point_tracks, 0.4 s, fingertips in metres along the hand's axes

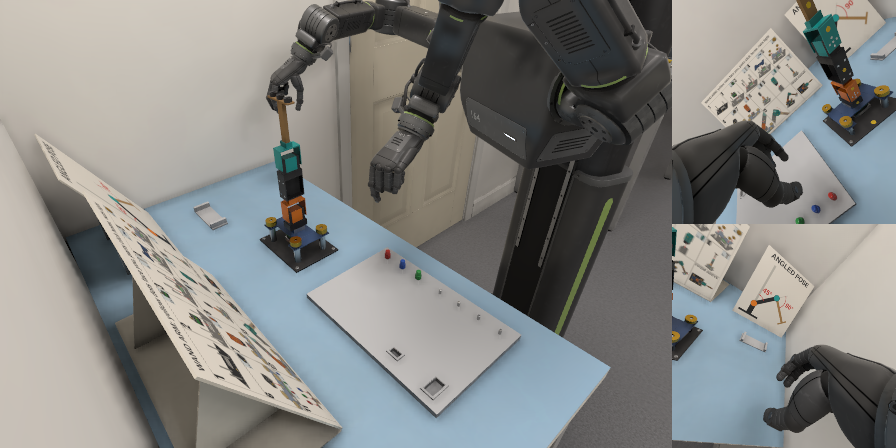R -119 -288 1018, 4 82 57, -96 20 -21, 35, tips 13 15 105, 20 62 105, 6 63 106, -8 34 55, -18 33 50. L 94 -59 771, 3 83 56, 77 -38 51, 18, tips 12 -18 104, 13 -61 106, 5 -36 62, -8 -34 56, -18 -33 50. Base. Camera 557, -4 -82 -57
0: (281.3, 55.5, 0.949)
1: (297.9, 105.0, 1.024)
2: (276.1, 108.1, 1.012)
3 thumb: (0.013, 0.015, 0.105)
4 index: (0.020, 0.062, 0.105)
5 middle: (0.006, 0.063, 0.106)
6 ring: (-0.008, 0.034, 0.055)
7 little: (-0.018, 0.033, 0.050)
10: (387.8, 130.5, 0.703)
11: (392.3, 188.1, 0.781)
12: (378.0, 195.0, 0.762)
13 thumb: (0.012, -0.018, 0.104)
14 index: (0.013, -0.061, 0.106)
15 middle: (0.005, -0.036, 0.062)
16 ring: (-0.008, -0.034, 0.056)
17 little: (-0.018, -0.033, 0.050)
base: (0.000, 0.000, 0.000)

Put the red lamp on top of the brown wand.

3 thumb: (0.013, 0.014, 0.105)
4 index: (0.020, 0.063, 0.105)
7 little: (-0.018, 0.033, 0.049)
10: (389.7, 176.0, 0.751)
11: (394.2, 225.7, 0.829)
12: (380.6, 233.1, 0.810)
13 thumb: (0.012, -0.017, 0.104)
16 ring: (-0.008, -0.034, 0.055)
